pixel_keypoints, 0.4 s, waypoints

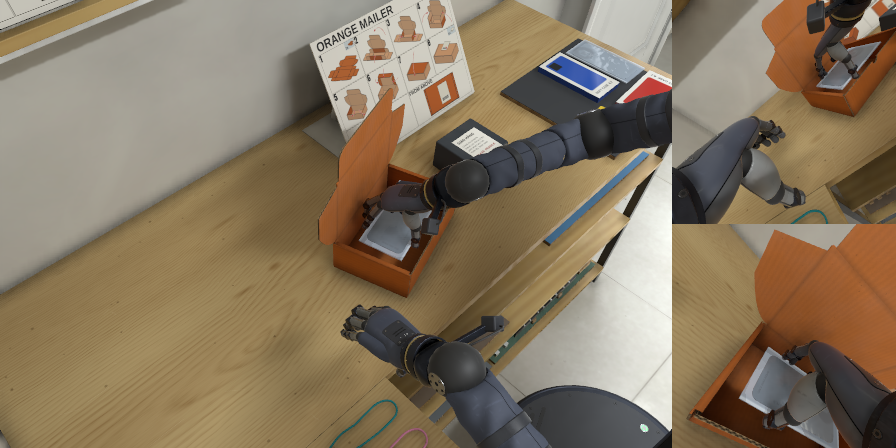R 110 16 1212, -6 62 79, -87 -41 26, 87, tips 14 -2 125, 24 100 126, 6 100 125, -10 43 56, -22 42 51. L 75 196 1000, -15 48 87, 60 74 -30, 84, tips 15 3 124, 21 -96 125, 4 -96 125, -13 -97 122, -28 -96 107. Base. Camera 1855, 0 -65 -76

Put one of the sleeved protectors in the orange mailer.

R555472533570545530530518528t500519501i499492502m500487500r500500500l500500500 L562641500566720500524640501t500500500i500501501m500501500r500500500l500498499 B500500500
